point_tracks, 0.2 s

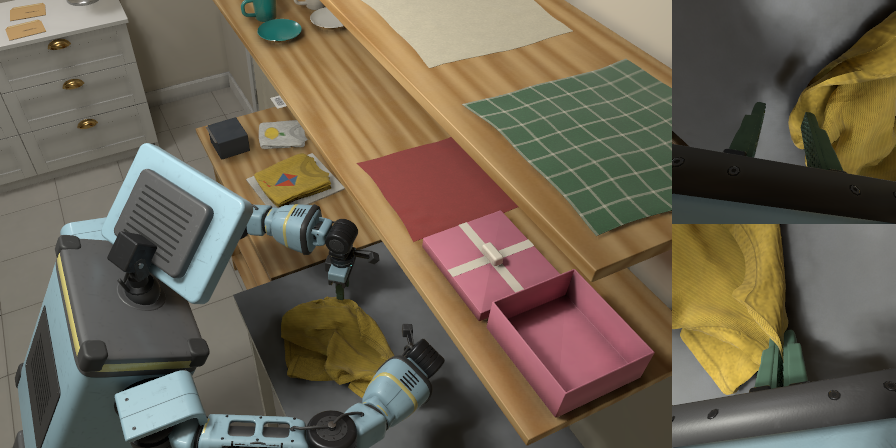R 162 375 1623, -15 36 92, 91 -31 27, 3. L 19 182 1815, 2 72 70, -28 67 -68, 40. Base. Camera 1449, -2 -71 -71
0: (412.3, 365.4, 1.513)
1: (395.8, 374.9, 1.620)
2: (403.9, 371.6, 1.626)
10: (341.2, 259.0, 1.731)
11: (338.8, 296.2, 1.794)
12: (344.8, 280.4, 1.835)
base: (0.000, 0.000, 0.000)

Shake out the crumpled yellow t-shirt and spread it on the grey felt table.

0: (412.2, 365.4, 1.513)
1: (396.2, 374.8, 1.620)
2: (403.4, 371.7, 1.626)
10: (341.1, 259.3, 1.731)
11: (338.8, 296.5, 1.794)
12: (344.6, 280.6, 1.835)
